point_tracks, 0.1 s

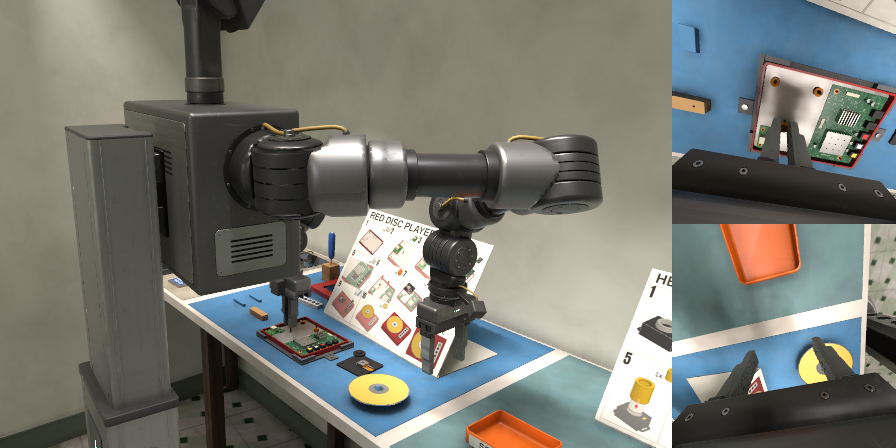R 200 252 1109, -1 97 25, -78 15 -60, 76. L -110 233 1434, -1 97 25, 62 20 -76, 11. Base. Camera 622, 1 -97 -25
0: (446.1, 298.4, 1.079)
1: (459.8, 351.6, 1.138)
2: (424.9, 366.4, 1.081)
10: (288.8, 272.5, 1.405)
11: (293.0, 321.9, 1.423)
12: (285.9, 317.8, 1.446)
base: (0.000, 0.000, 0.000)

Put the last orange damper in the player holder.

0: (446.2, 298.4, 1.079)
1: (459.9, 351.6, 1.138)
2: (425.0, 366.5, 1.081)
10: (288.8, 275.0, 1.406)
11: (291.9, 323.6, 1.428)
12: (287.1, 320.8, 1.444)
